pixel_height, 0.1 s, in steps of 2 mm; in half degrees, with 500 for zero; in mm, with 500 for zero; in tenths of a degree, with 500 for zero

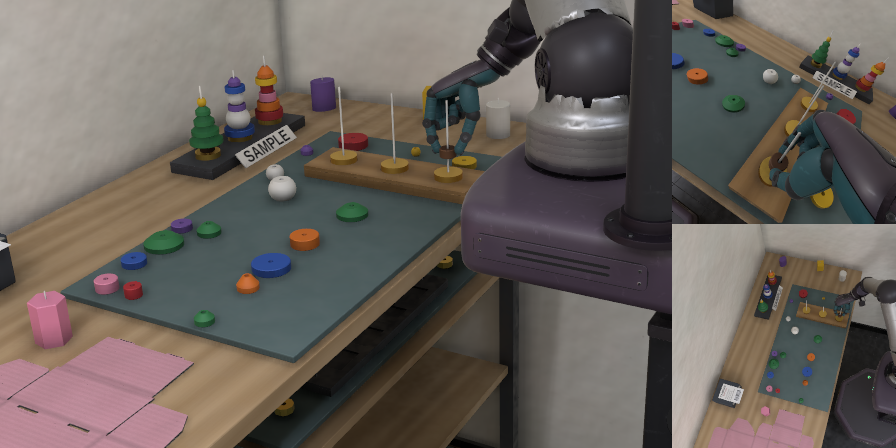R 134 582 1548, -13 95 -30, -92 0 39, 10, tips 15 29 124, 15 65 126, 7 45 63, -10 43 56, -22 41 51. Base. Camera 1504, -3 41 91, 100 7 0

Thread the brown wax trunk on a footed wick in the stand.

R448155452501500500490t500508498i501491498m500499500r500500500l501499500 B500500500
